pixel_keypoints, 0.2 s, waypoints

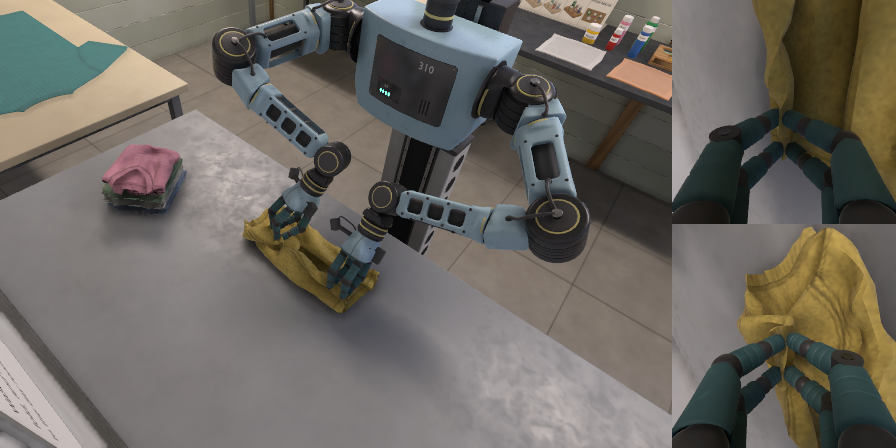R -134 13 976, -58 69 44, 72 18 67, 0, tips 17 -6 131, 19 9 131, -19 7 131, -19 -9 131. L 8 137 896, -46 85 25, 46 -2 89, 0, tips 19 5 128, 19 -7 132, -19 -7 132, -19 9 131. Base. Camera 787, 9 -67 -74

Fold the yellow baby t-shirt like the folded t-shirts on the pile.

R470451501439505500446507500t501539464i500450442m500451441r500550443 L531520505507588504503591504t499467473i500550440m500550440r500451443
